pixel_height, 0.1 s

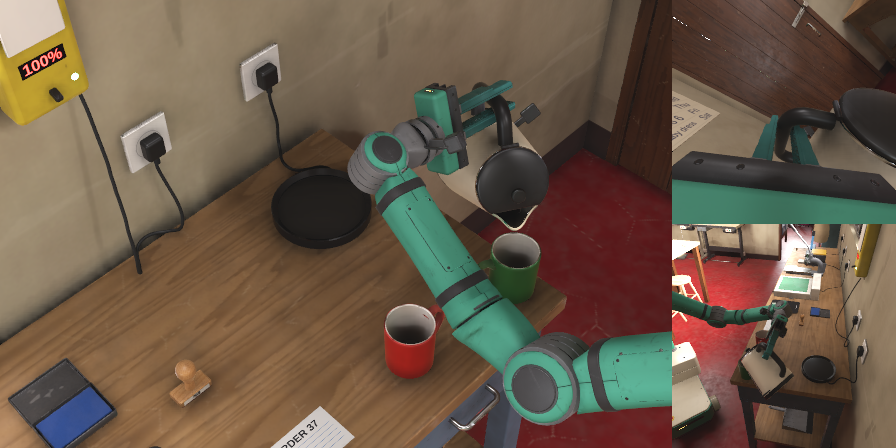R 223 1031 1191, 75 13 65, 17 91 -38, 23. Camera 1303, -3 74 67, 100 4 0

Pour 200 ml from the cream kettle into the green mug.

R503095279504501502478
